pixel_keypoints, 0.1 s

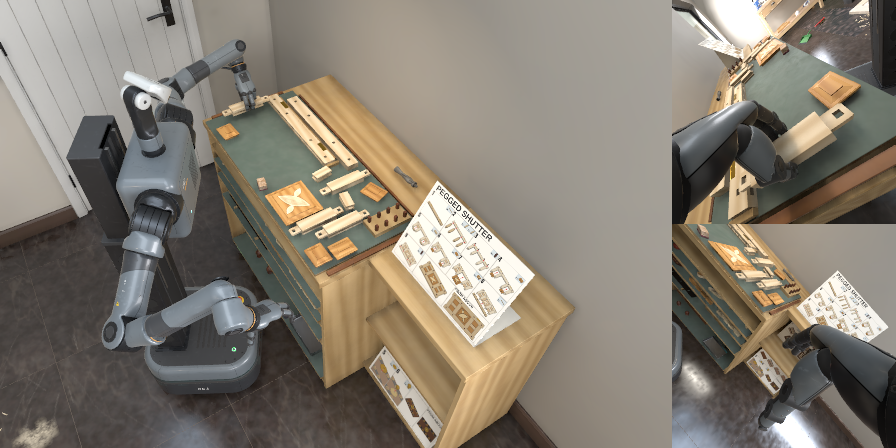R -186 277 1458, 1 65 76, 67 -57 48, 96, tips 17 -13 122, 29 106 123, 6 107 125, -18 107 121. L -377 -502 2270, 1 64 77, -52 -65 55, 36, tips 16 -19 123, 26 -72 125, 6 -72 124, -14 -43 57. Base. Camera 2294, 0 -65 -76

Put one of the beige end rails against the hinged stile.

R426615500t500500500i500500500m500500500r500500500 L406292508408323506413331509t503475494i499512497m500515495r500500500 B500500500
